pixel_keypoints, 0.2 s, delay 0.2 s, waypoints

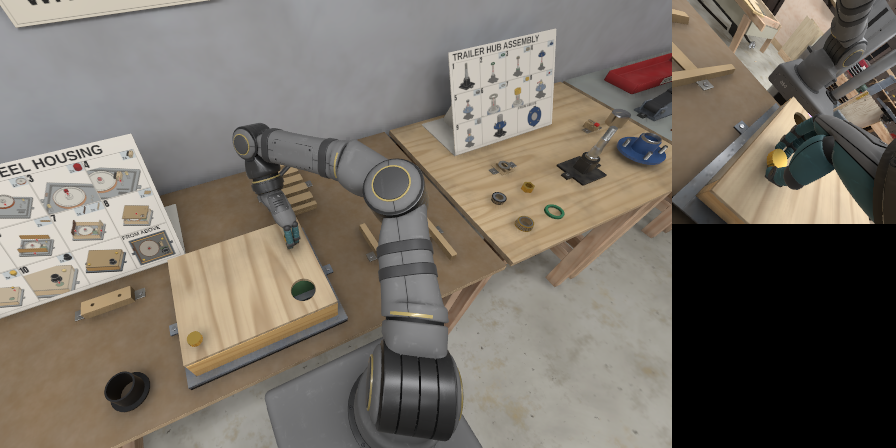R -103 27 727, 0 63 78, 44 70 -57, 22, tips 12 21 104, 18 56 105, 3 55 105. Base. Camera 1483, 0 -63 -78

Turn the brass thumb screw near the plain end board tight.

R446461500455511494452523507t503521494i500488496m501494498 B500500500
